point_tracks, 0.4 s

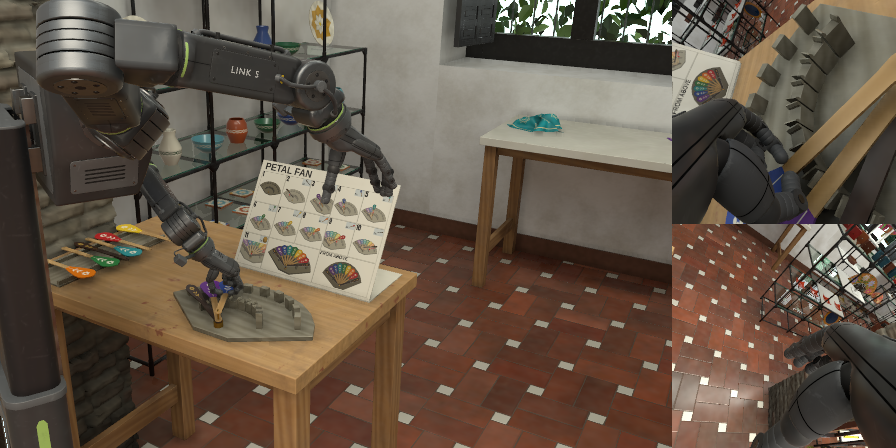R 27 -48 1076, -2 93 36, 85 -17 50, 81, tips 13 -10 103, 18 89 104, 3 90 105, -11 90 102, -24 88 86. L -262 170 1676, -2 90 43, -100 0 -3, 5, tips 16 -26 90, 15 -49 91, 6 -38 53, -8 -36 47, -18 -35 43. Base. Camera 1639, 2 -93 -36
0: (355.0, 114.6, 1.033)
1: (324.5, 196.8, 1.051)
2: (379.1, 186.9, 1.101)
3: (0.013, -0.010, 0.103)
4: (0.018, 0.089, 0.104)
5: (0.003, 0.090, 0.105)
6: (-0.011, 0.090, 0.102)
7: (-0.024, 0.088, 0.086)
10: (223.0, 249.9, 1.624)
11: (220.4, 294.2, 1.676)
12: (230.8, 294.2, 1.677)
13: (0.016, -0.026, 0.090)
14: (0.015, -0.049, 0.091)
15: (0.006, -0.038, 0.053)
16: (-0.008, -0.036, 0.047)
17: (-0.018, -0.035, 0.043)
base: (0.000, 0.000, 0.000)

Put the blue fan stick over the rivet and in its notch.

0: (354.9, 114.7, 1.033)
1: (324.4, 196.9, 1.051)
2: (379.0, 187.0, 1.101)
10: (222.8, 251.4, 1.627)
11: (221.0, 295.9, 1.677)
12: (229.3, 295.9, 1.678)
13: (0.016, -0.031, 0.088)
14: (0.016, -0.045, 0.090)
